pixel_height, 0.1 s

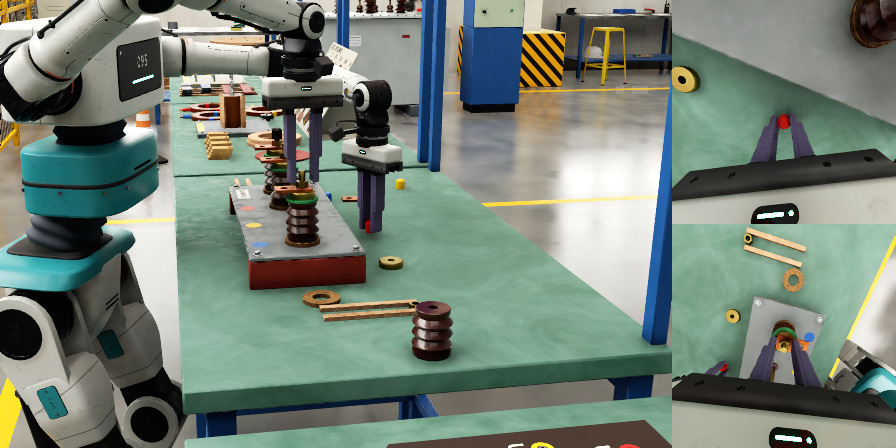R -55 350 1477, 0 100 0, -95 0 -30, 28. L 72 506 1703, 0 100 0, -65 0 76, 21. Base. Camera 532, 0 28 96, 100 0 0

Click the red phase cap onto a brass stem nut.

R304174185500500500500 L361205063500495500479 B500500500
